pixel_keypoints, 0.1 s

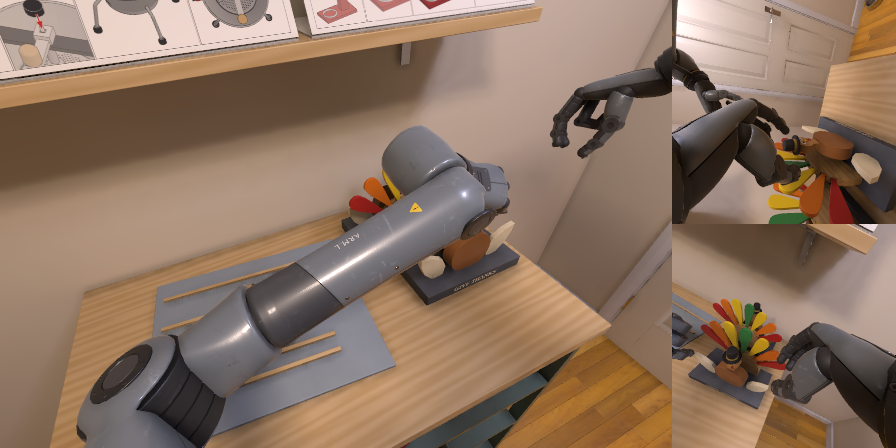R 409 -138 555, -19 81 55, -42 -57 70, 25, tips 16 26 124, 25 68 124, 6 68 124, -13 41 66. L 222 -27 550, 10 18 98, -99 11 8, 32, tips 16 -13 123, 27 -80 125, 6 -43 75, -13 -40 66. Camera 592, -5 -76 -64

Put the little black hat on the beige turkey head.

R783267501750388497722370504t500500500i500501500m500500500r500500500 L645466442602498455638492454t500500500i500500500m500500500r500500500
